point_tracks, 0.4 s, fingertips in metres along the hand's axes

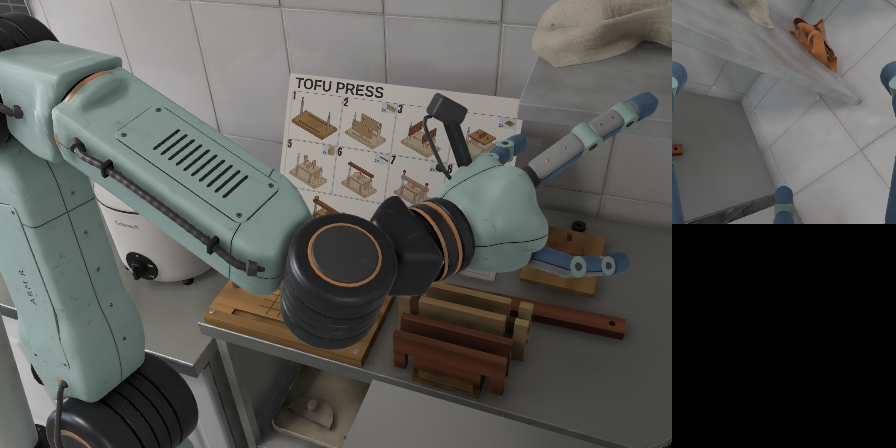R 213 -43 548, 85 -33 41, 52 39 -76, 142, tips 0 -82 147, 71 41 147, -71 41 147. Base. Camera 774, -9 -78 -63
0: (477.7, 219.3, 0.499)
1: (514.4, 144.7, 0.610)
2: (671.1, 208.4, 0.487)
3 thumb: (0.000, -0.082, 0.147)
4 index: (0.071, 0.041, 0.147)
5 middle: (-0.071, 0.041, 0.147)
base: (0.000, 0.000, 0.000)

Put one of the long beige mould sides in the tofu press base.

0: (475.8, 254.9, 0.523)
1: (511.5, 176.9, 0.634)
2: (660.1, 245.4, 0.511)
